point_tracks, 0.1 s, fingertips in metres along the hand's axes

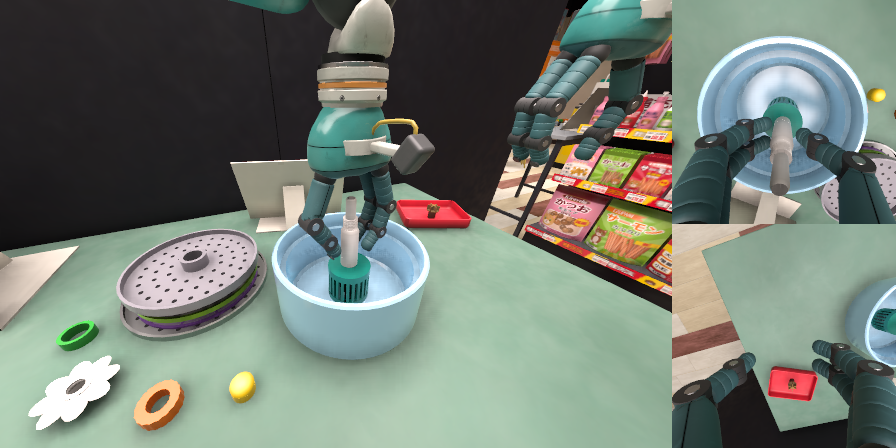R 268 -90 267, 0 86 50, -98 9 -16, 62, tips 0 -40 146, 12 39 147, -12 39 147. L 15 20 275, 1 86 50, -82 29 -49, 26, tips 0 22 145, 12 -21 147, -12 -21 146. Base. Head -11 30. Camera 251, 0 -87 -50
0: (625.5, 12.6, 0.206)
1: (587.1, 146.0, 0.274)
2: (530.6, 148.6, 0.260)
3 thumb: (0.000, -0.040, 0.146)
4 index: (0.012, 0.039, 0.147)
5 middle: (-0.012, 0.039, 0.147)
10: (349.9, 135.9, 0.215)
11: (332.1, 245.9, 0.264)
12: (361.7, 233.7, 0.286)
13 thumb: (0.000, 0.022, 0.145)
14 index: (0.012, -0.021, 0.147)
15 middle: (-0.012, -0.021, 0.146)
base: (0.000, 0.000, 0.000)
head: (-0.186, 0.525)

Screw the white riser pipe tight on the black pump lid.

0: (625.6, 12.5, 0.206)
1: (587.4, 145.9, 0.274)
2: (530.3, 148.6, 0.260)
5 middle: (-0.012, 0.040, 0.147)
10: (350.5, 135.9, 0.215)
11: (333.8, 247.2, 0.262)
12: (360.6, 232.6, 0.288)
13 thumb: (0.000, 0.021, 0.145)
15 middle: (-0.012, -0.022, 0.146)
head: (-0.184, 0.524)
